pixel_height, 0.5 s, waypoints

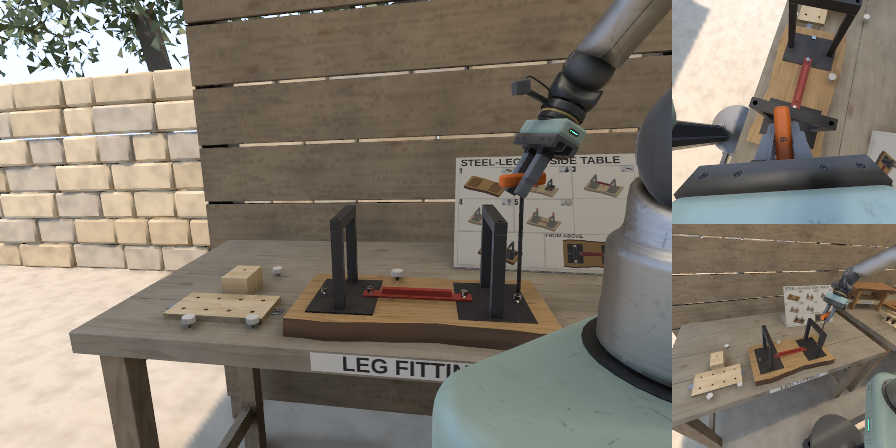R 309 113 719, -51 86 -7, -14 0 99, 19. Camera 355, -1 22 98, 100 4 0

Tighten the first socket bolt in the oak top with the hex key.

R518187242500456500481
